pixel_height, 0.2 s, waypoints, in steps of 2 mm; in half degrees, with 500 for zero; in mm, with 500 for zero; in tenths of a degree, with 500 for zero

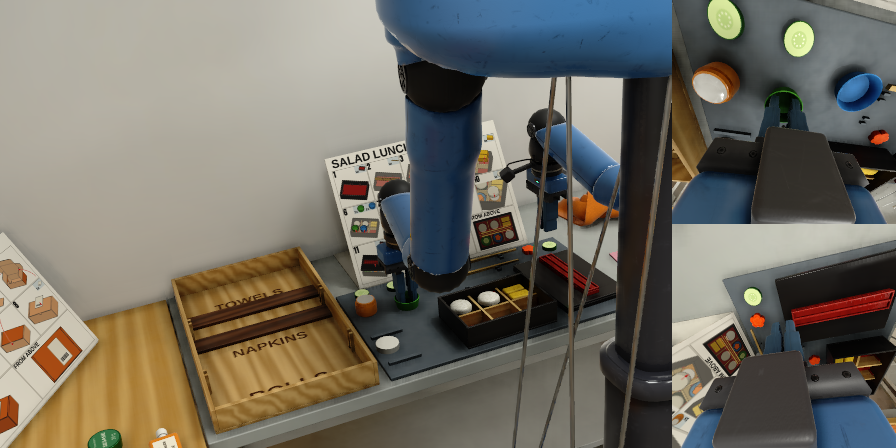R 363 811 1585, 0 100 0, 31 0 -95, 7. L 40 878 1463, 0 100 0, 95 0 31, 15. Base. Camera 1762, -5 43 90, 99 12 0

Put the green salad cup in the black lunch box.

R547223475500500500501 L406289449500502500502 B500500500
